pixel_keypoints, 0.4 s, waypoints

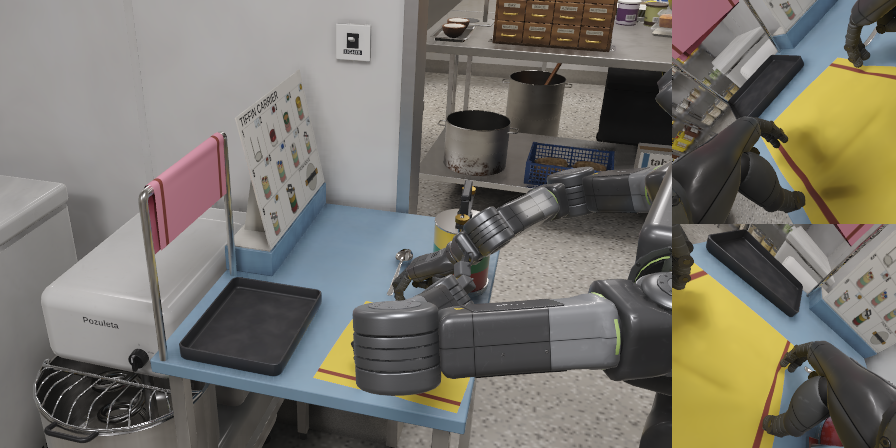R 171 164 1422, -1 85 52, -92 -22 34, 71, tips 15 3 124, 24 90 125, 6 90 125, -10 40 66, -21 39 59. L 89 252 1245, -1 87 50, 80 31 -51, 72, tips 15 -3 125, 24 -90 126, 6 -91 125, -10 -40 66, -21 -39 59. Base. Camera 1642, 0 -89 -45

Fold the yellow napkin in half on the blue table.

R589557505608640504562622506t500500500i500500500m500500500r500500499l499500500 L553642507574741505527708507t500500500i500500500m500500500r500500500l500500500 B500500500
